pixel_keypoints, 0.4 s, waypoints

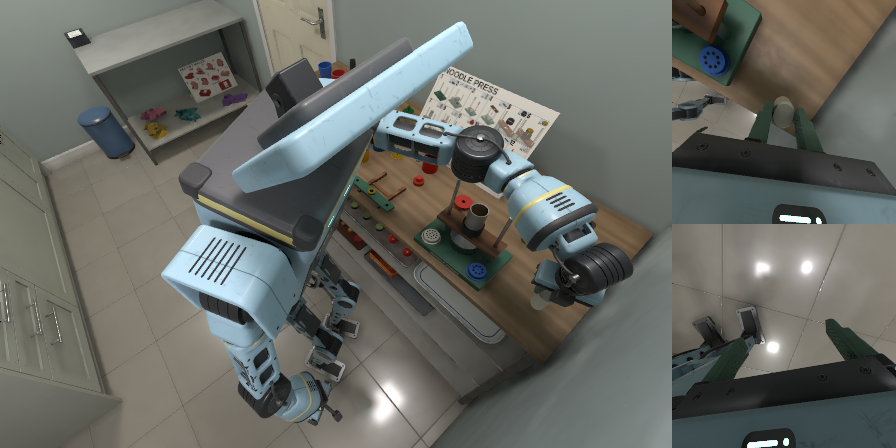R -51 665 1165, 8 60 80, -39 76 -52, 110. L 490 158 731, 20 40 90, 85 38 -36, 31. Base. Camera 1716, -8 -60 -80

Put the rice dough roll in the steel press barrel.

R481760500492740500478796500 L734582500720607502700594498 B505495523
